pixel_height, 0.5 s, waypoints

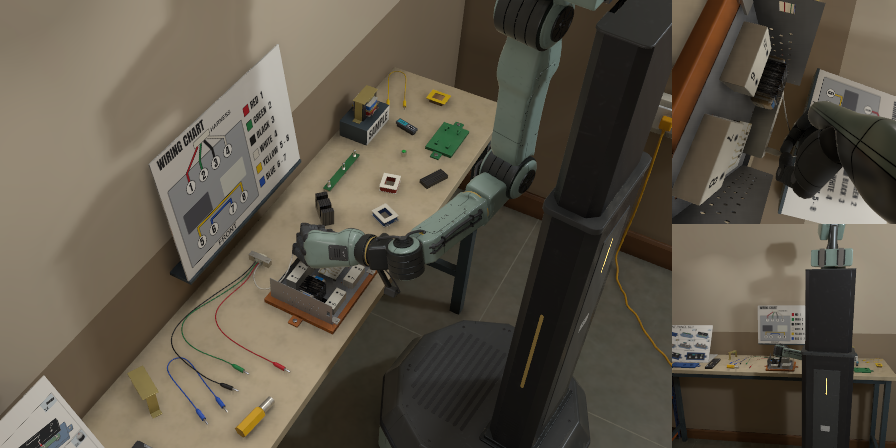R -48 1390 1272, -32 40 86, -95 -7 -32, 0, tips 20 48 129, 25 63 131, 8 53 81, -13 50 72. Base. Camera 1472, 0 73 69, 100 0 0

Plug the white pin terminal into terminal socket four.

R311239069500500499502t503507497i502493496m500500502r500500501 B500500500
